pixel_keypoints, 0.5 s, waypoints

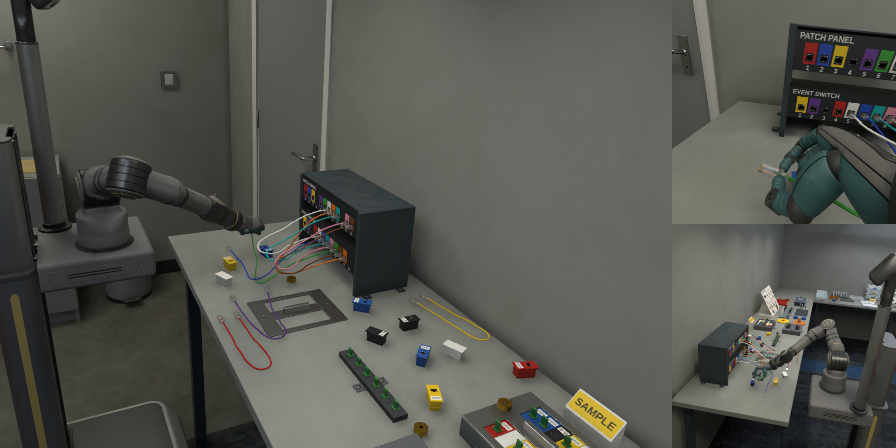R -264 30 1666, -11 48 87, 98 -9 17, 2, tips 15 28 90, 15 47 92, 5 37 53. Base. Camera 706, 5 -93 -36

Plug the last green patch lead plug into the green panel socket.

R411467465432490465435491458t502515491i503485489m500500500 B500500500
